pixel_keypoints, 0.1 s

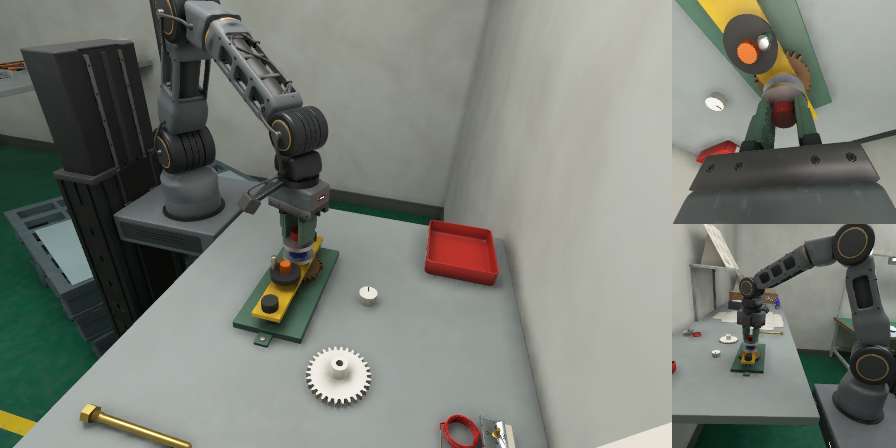R -69 14 679, -6 85 53, -83 -34 45, 27. Base. Camera 482, 5 -85 -53

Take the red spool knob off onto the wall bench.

R462419498467510513456507484 B500500500
